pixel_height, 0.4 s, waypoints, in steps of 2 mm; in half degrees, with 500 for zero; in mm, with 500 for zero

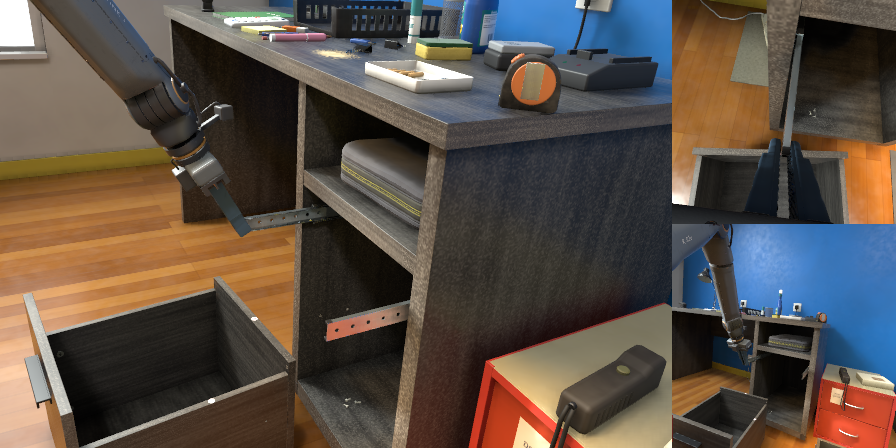R -150 454 954, 43 88 22, 46 0 -89, 9. Camera 927, 2 42 91, 100 -5 0

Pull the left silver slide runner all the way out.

R228217246500500500536
